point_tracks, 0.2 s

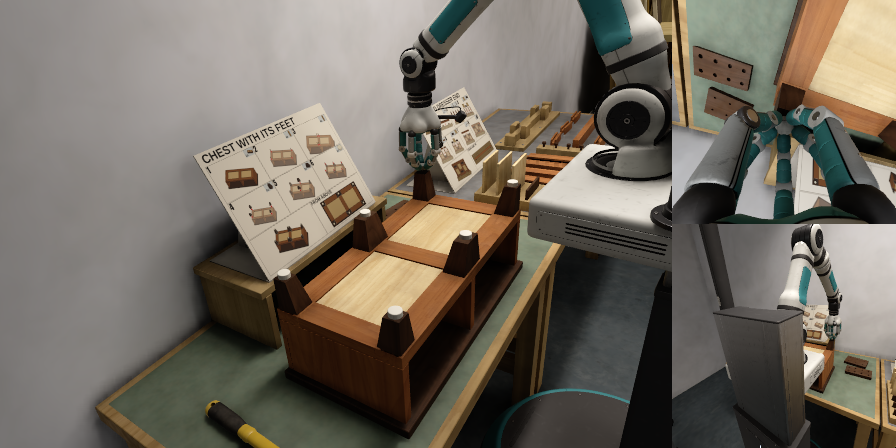R 222 -160 1247, 11 88 46, -94 24 -23, 19, tips 0 -17 147, 17 -6 147, 11 14 147, -10 14 147, -16 -5 146. Base. Camera 1457, -11 -88 -46
0: (419.2, 115.6, 1.193)
1: (427.3, 159.7, 1.252)
2: (413.9, 162.8, 1.243)
3: (0.000, -0.017, 0.147)
4: (0.017, -0.006, 0.147)
5: (0.011, 0.014, 0.147)
6: (-0.010, 0.014, 0.147)
7: (-0.016, -0.005, 0.146)
base: (0.000, 0.000, 0.000)

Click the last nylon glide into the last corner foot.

0: (419.3, 117.1, 1.195)
1: (424.9, 161.7, 1.252)
2: (416.6, 163.6, 1.246)
3: (0.000, -0.012, 0.145)
4: (0.012, -0.004, 0.144)
5: (0.007, 0.009, 0.144)
6: (-0.006, 0.009, 0.145)
7: (-0.012, -0.004, 0.144)
